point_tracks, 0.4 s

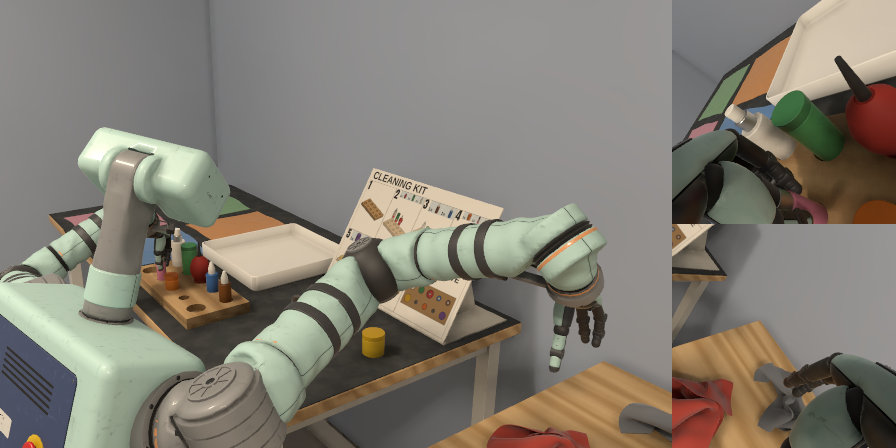R 307 164 863, 0 95 31, 70 -22 68, 81, tips 13 -10 103, 18 89 104, 3 90 105. L -414 94 1594, -1 95 32, -11 32 -94, 14, tips 13 -24 105, 18 -49 106, 4 -52 106. Base. Camera 1461, 0 -95 -32
0: (582.9, 263.4, 0.826)
1: (553.6, 363.7, 0.829)
2: (588.8, 336.3, 0.898)
3: (0.013, -0.010, 0.103)
4: (0.018, 0.089, 0.104)
5: (0.003, 0.090, 0.105)
10: (158.0, 214.7, 1.555)
11: (159.5, 265.1, 1.578)
12: (164.5, 259.8, 1.610)
13: (0.013, -0.024, 0.105)
14: (0.018, -0.049, 0.106)
15: (0.004, -0.052, 0.106)
base: (0.000, 0.000, 0.000)

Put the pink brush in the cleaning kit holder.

0: (583.0, 263.5, 0.825)
1: (553.6, 363.8, 0.829)
2: (588.8, 336.3, 0.898)
10: (158.1, 218.2, 1.558)
11: (160.6, 267.3, 1.587)
12: (163.5, 264.1, 1.606)
13: (0.014, -0.036, 0.102)
14: (0.017, -0.040, 0.103)
15: (0.004, -0.049, 0.105)
